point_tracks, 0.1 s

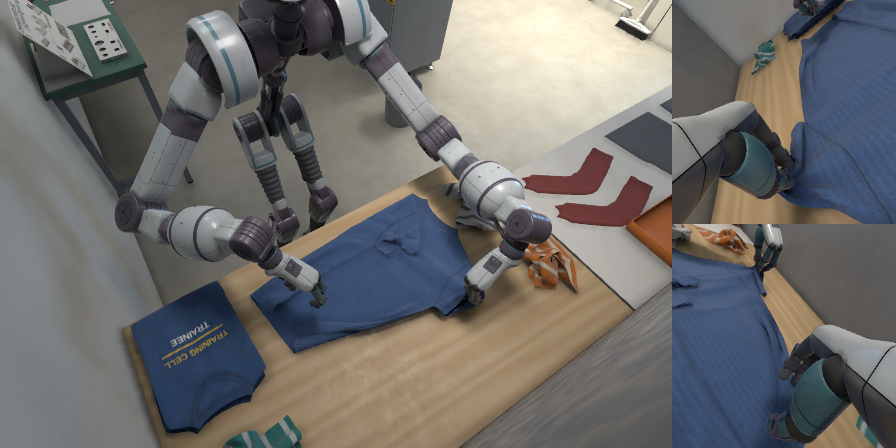R -88 188 1145, 0 57 82, 89 37 -25, 52, tips 21 22 154, 30 94 155, 6 94 155. L 398 195 1180, 8 62 78, 76 -54 35, 0, tips 21 -47 154, 29 -65 155, 5 -61 155. Base. Camera 1971, 0 -56 -83
0: (300.2, 270.2, 1.047)
1: (291.9, 285.3, 1.155)
2: (314.6, 296.1, 1.136)
3: (0.021, 0.022, 0.154)
4: (0.030, 0.094, 0.155)
5: (0.006, 0.094, 0.155)
10: (482.8, 268.8, 1.087)
11: (476.7, 289.2, 1.184)
12: (472.1, 293.4, 1.177)
13: (0.021, -0.047, 0.154)
14: (0.029, -0.065, 0.155)
15: (0.005, -0.061, 0.155)
base: (0.000, 0.000, 0.000)

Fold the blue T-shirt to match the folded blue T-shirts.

0: (313.7, 263.3, 1.054)
1: (304.1, 279.5, 1.162)
2: (327.9, 288.3, 1.146)
3: (0.021, 0.021, 0.154)
5: (0.006, 0.094, 0.154)
10: (482.9, 268.8, 1.087)
11: (476.7, 289.2, 1.184)
12: (472.1, 293.4, 1.177)
13: (0.024, -0.079, 0.141)
14: (0.029, -0.042, 0.145)
15: (0.007, -0.051, 0.149)
